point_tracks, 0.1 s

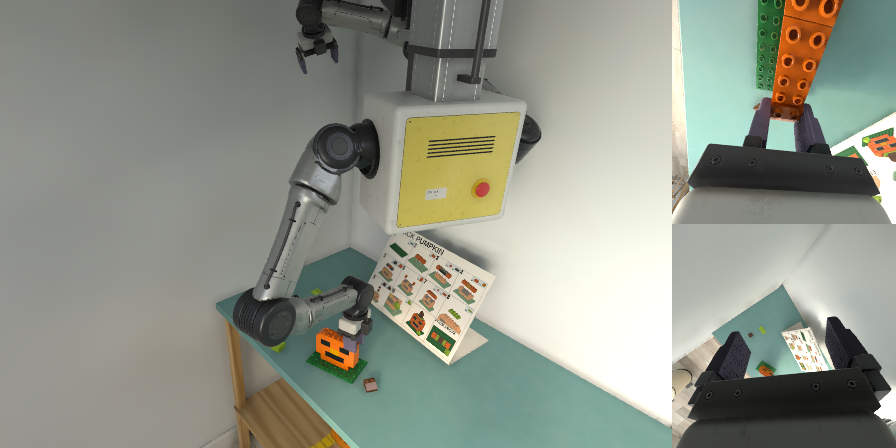R -53 -504 1336, 10 53 84, 92 -37 13, 94. L 51 338 1222, -2 90 44, 52 -37 77, 31. Base. Camera 947, 2 -90 -44
0: (312.2, 25.6, 1.235)
1: (300.8, 67.0, 1.329)
2: (334.6, 55.1, 1.343)
10: (354.6, 307.4, 1.169)
11: (357.1, 336.5, 1.242)
12: (348.3, 346.8, 1.202)
base: (0.000, 0.000, 0.000)

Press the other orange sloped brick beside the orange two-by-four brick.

0: (312.2, 25.5, 1.235)
1: (300.8, 67.0, 1.328)
2: (334.6, 55.1, 1.343)
10: (354.4, 309.5, 1.172)
11: (354.4, 341.4, 1.233)
12: (350.9, 345.6, 1.217)
